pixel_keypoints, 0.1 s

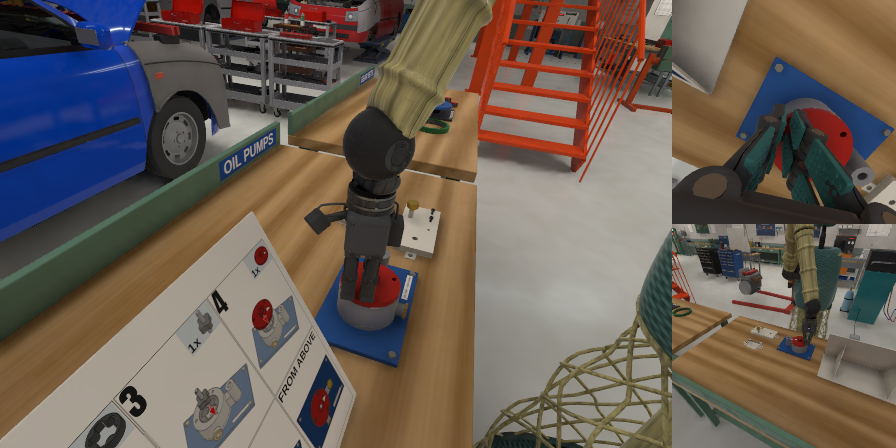R 34 98 556, -8 84 54, 10 -53 84, 8. Base. Camera 477, 8 -83 -55

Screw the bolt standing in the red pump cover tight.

R530495503519599508522584500 B500500500
